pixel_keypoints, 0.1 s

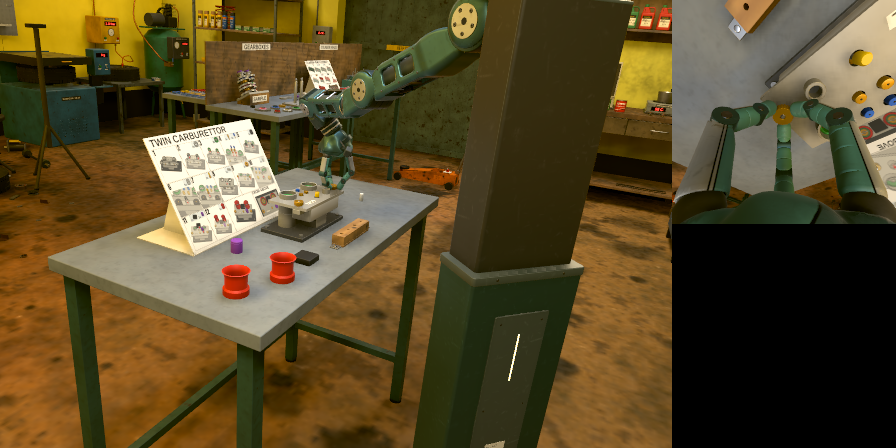R -9 -117 1567, -7 93 35, -99 -11 11, 20, tips 0 -19 152, 15 9 151, -16 9 152. Base. Camera 545, 7 -94 -35

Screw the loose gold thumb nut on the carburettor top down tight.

R500380500501441500492438499t500502499i497498499m503498498 B500500500
